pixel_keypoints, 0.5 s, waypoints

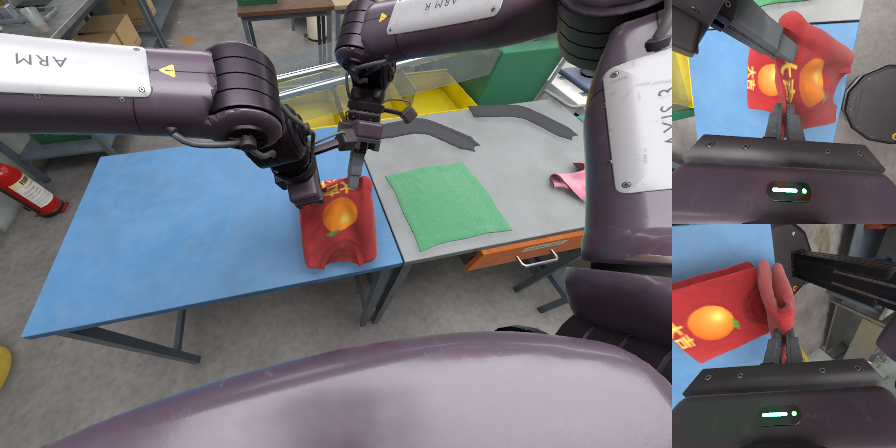R 35 -89 537, -15 91 39, 18 41 -89, 6. L -39 -69 523, 19 19 96, 20 95 -23, 6. Base. Camera 612, 0 -56 -83

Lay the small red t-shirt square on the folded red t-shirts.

R523343540512428532514432543 L460408550479449541478437538
